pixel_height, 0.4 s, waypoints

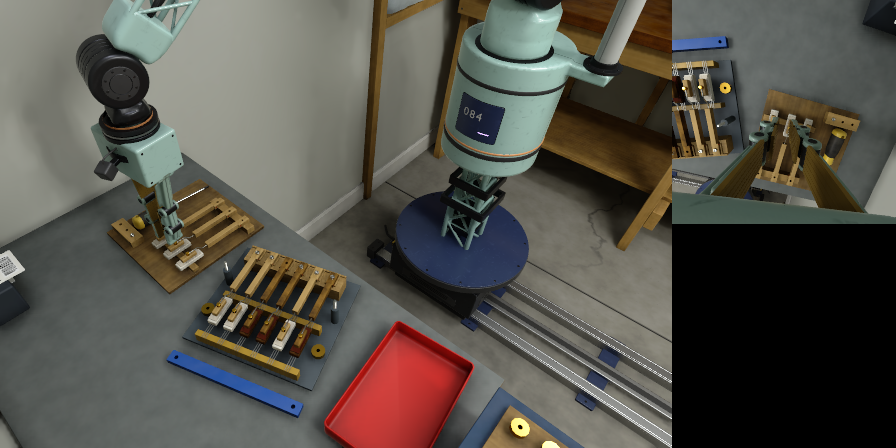R -334 675 641, -1 100 0, -82 -1 57, 21. Base. Camera 785, 1 72 70, 100 -1 0

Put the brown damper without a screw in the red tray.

R223253110500487498502 B500500500
